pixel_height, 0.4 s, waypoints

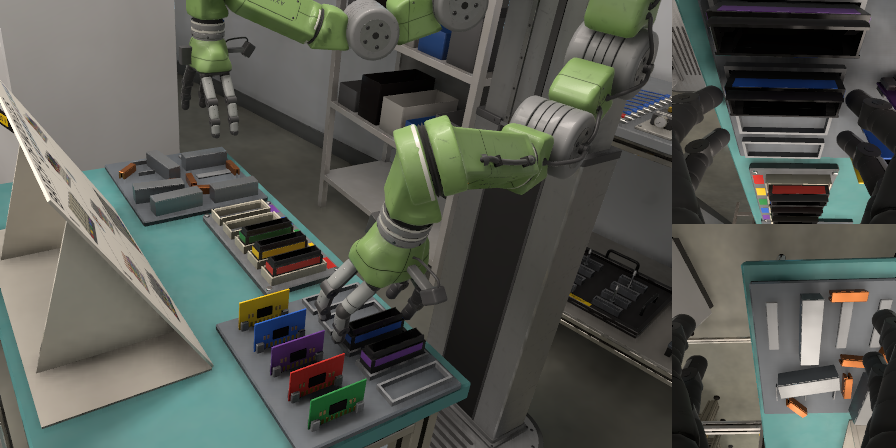R -201 445 1122, 0 100 0, 54 0 -84, 126, tips 18 -74 147, 18 74 147, -18 74 147, -18 -74 147. L 89 500 631, -13 97 21, -85 0 -52, 91, tips 18 53 147, 18 -53 147, -18 -53 146, -18 53 147. Base. Camera 542, 5 51 86, 100 -10 0

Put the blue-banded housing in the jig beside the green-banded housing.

R208114098500500500500 L366311043500500500487t500497500i500507499m500507500r500493500 B500500500
